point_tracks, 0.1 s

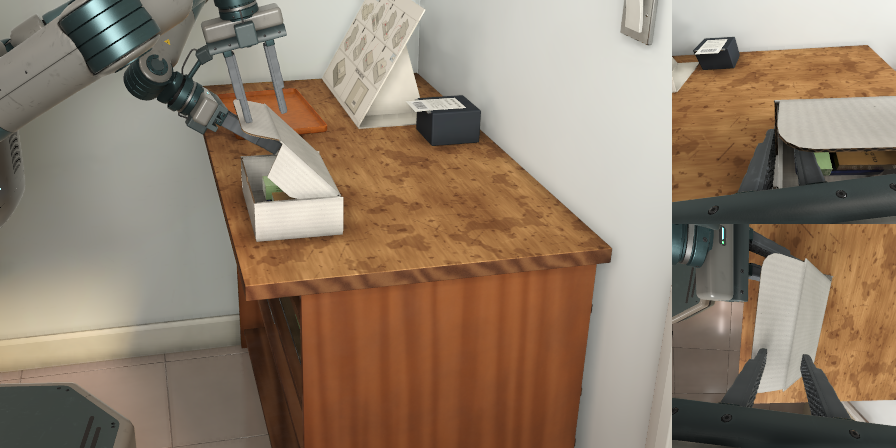R -121 -193 1576, 21 87 44, 96 -27 9, 49. L -122 -151 1748, 81 43 40, 27 33 -91, 22. Base. Camera 682, 0 -91 -41
0: (245.9, 40.6, 1.524)
1: (243.8, 114.2, 1.573)
2: (283.4, 103.4, 1.579)
10: (214.8, 111.9, 1.701)
11: (272.2, 145.5, 1.729)
12: (267.6, 139.9, 1.767)
base: (0.000, 0.000, 0.000)

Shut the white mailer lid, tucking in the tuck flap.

0: (245.8, 40.9, 1.524)
1: (243.8, 114.4, 1.573)
2: (283.4, 103.7, 1.580)
10: (213.3, 109.2, 1.698)
11: (270.1, 143.9, 1.727)
12: (265.5, 138.3, 1.766)
